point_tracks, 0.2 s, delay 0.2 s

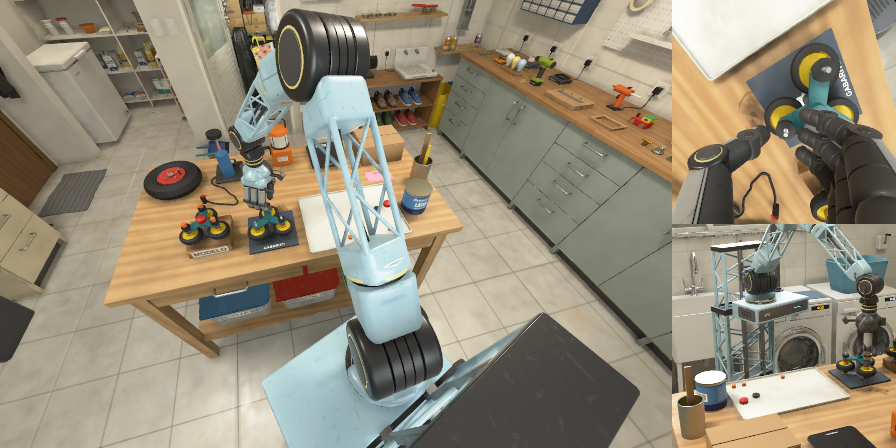R -273 -92 1002, 0 65 76, -32 72 -62, 36, tips 0 -31 176, 30 28 178, 0 29 178, -30 28 178. Camera 1710, 0 -65 -76
0: (257.7, 174.9, 0.911)
1: (268.1, 194.5, 1.020)
2: (261.1, 204.2, 0.985)
3: (0.000, -0.031, 0.176)
4: (0.030, 0.028, 0.178)
5: (0.000, 0.029, 0.178)
6: (-0.030, 0.028, 0.178)

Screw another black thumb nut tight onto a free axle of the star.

0: (257.4, 176.2, 0.915)
1: (262.6, 195.9, 1.023)
2: (266.2, 205.1, 0.990)
3: (0.000, -0.030, 0.176)
6: (-0.030, 0.028, 0.179)
